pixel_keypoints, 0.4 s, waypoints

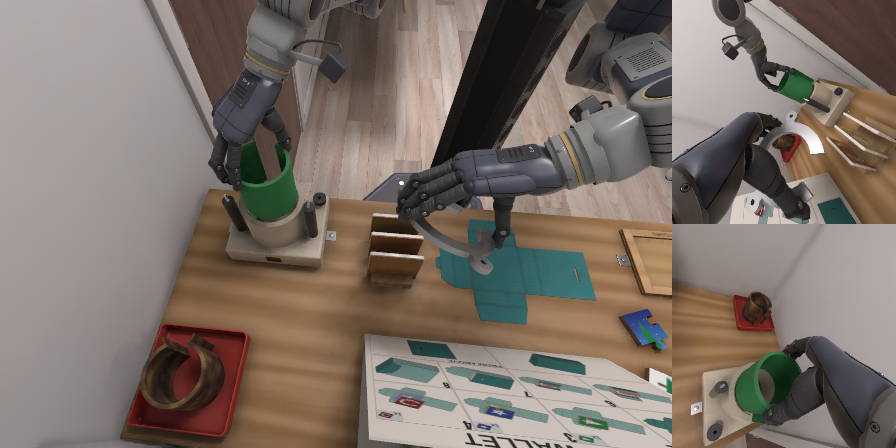R -119 -97 533, 2 50 87, -73 60 -32, 88, tips 15 -5 125, 24 98 125, 6 98 125, -10 43 56, -22 41 51. L 148 -3 448, -31 71 63, 91 41 0, 96, tips 15 23 118, 21 -110 122, 4 -110 123, -13 -106 122, -27 -101 104. Base. Camera 640, -2 -50 -86

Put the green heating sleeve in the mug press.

R405321509447388504401435513t501523502i499487502m500488500r500499500l501499500 L667378500650520499570467499t497490503i497515504m501506501r503506501l500499499 B500500500
